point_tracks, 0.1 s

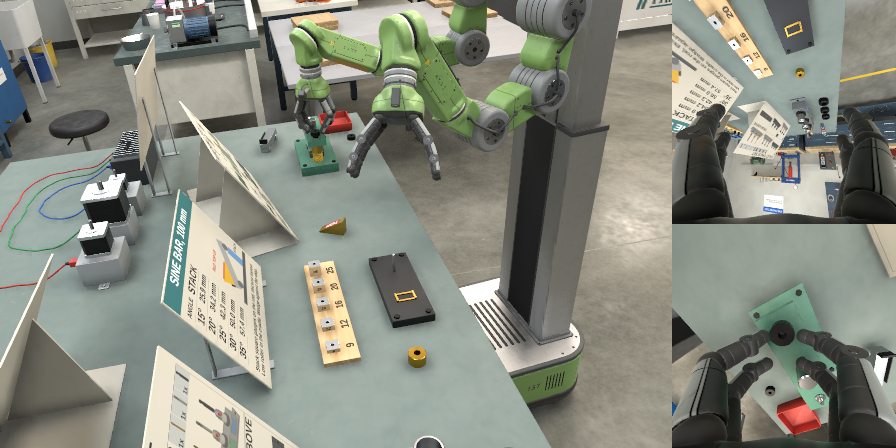R -56 -282 1588, 8 84 54, -96 -8 27, 29, tips 19 -23 146, 18 22 146, -18 22 146, -18 -22 146. L 104 -96 977, -8 99 -11, 97 5 -23, 126, tips 18 74 147, 18 -74 147, -18 -74 147, -18 74 147. Base. Camera 737, -8 -84 -54
0: (311.2, 85.4, 1.523)
1: (323.6, 126.0, 1.581)
2: (307.5, 125.4, 1.595)
3: (0.019, -0.023, 0.146)
4: (0.018, 0.022, 0.146)
5: (-0.018, 0.022, 0.146)
6: (-0.018, -0.022, 0.146)
10: (397.5, 103.9, 0.990)
11: (434.7, 170.1, 0.960)
12: (353.0, 167.8, 0.994)
13: (0.018, 0.074, 0.147)
14: (0.018, -0.074, 0.147)
15: (-0.018, -0.074, 0.147)
16: (-0.018, 0.074, 0.147)
base: (0.000, 0.000, 0.000)

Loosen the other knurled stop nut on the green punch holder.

0: (311.9, 86.2, 1.524)
1: (323.3, 127.0, 1.581)
2: (309.3, 125.9, 1.596)
3: (0.019, -0.020, 0.146)
4: (0.018, 0.019, 0.147)
5: (-0.018, 0.018, 0.147)
6: (-0.018, -0.018, 0.147)
10: (397.4, 104.0, 0.991)
11: (434.6, 170.2, 0.961)
12: (353.0, 167.9, 0.994)
